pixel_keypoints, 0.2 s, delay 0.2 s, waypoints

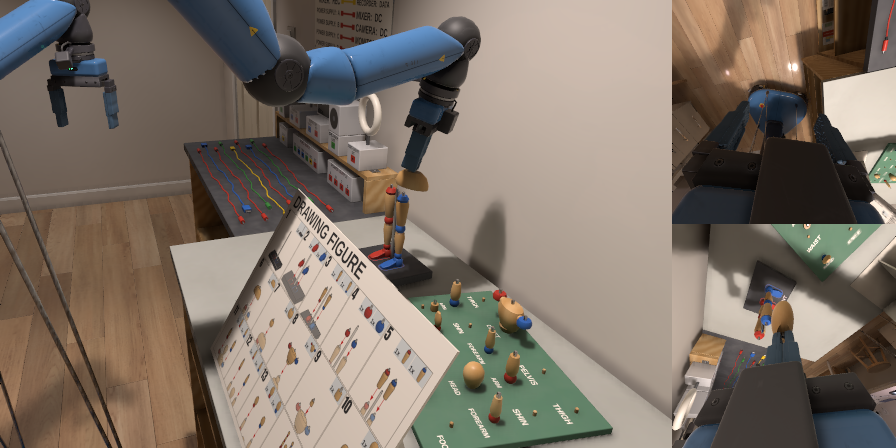R 140 -114 962, -26 82 50, -46 35 -81, 5. L -513 -213 1078, -3 91 41, 100 3 0, 94. Base. Camera 1325, 3 -91 -41

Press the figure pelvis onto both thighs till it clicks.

R585312544568397543563400551 L243255500 B500500500
